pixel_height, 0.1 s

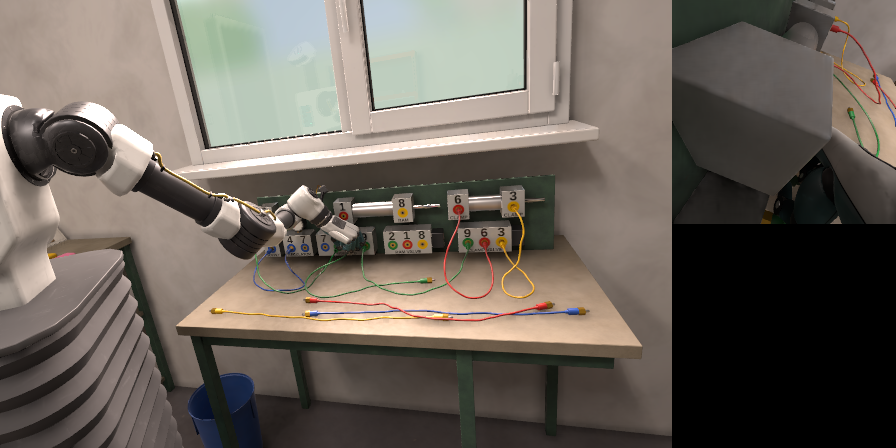R -18 439 1122, 4 95 32, 94 8 -33, 0, tips 15 37 106, 18 58 108, 6 45 63, -11 44 56, -23 42 50. Base. Camera 478, -4 29 96, 99 14 0

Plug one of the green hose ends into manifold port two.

R350250041500499500501t506525480i507473478m500500500r500500500l500500500 B500500500
